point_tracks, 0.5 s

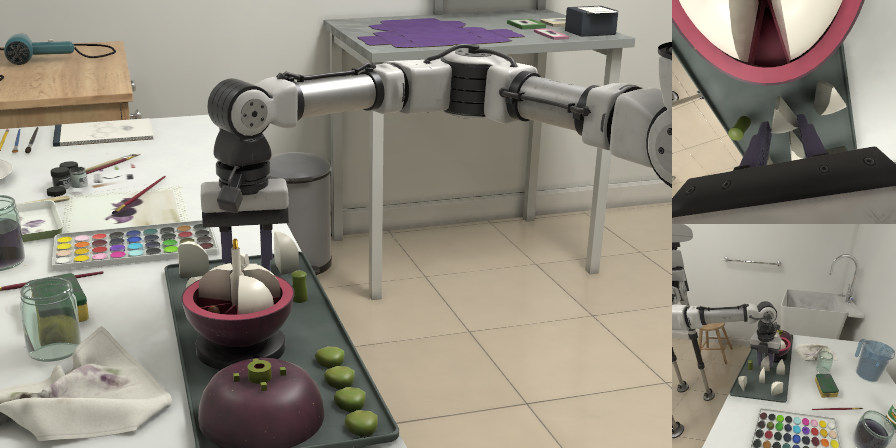R -118 62 1246, 1 93 37, -99 5 -11, 37. Camera 568, -1 -93 -37
0: (242.9, 184.7, 1.201)
1: (268.1, 267.7, 1.249)
2: (225.5, 270.2, 1.243)

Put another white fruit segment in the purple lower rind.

0: (235.5, 144.5, 1.165)
1: (253.3, 238.1, 1.193)
2: (226.6, 227.8, 1.226)
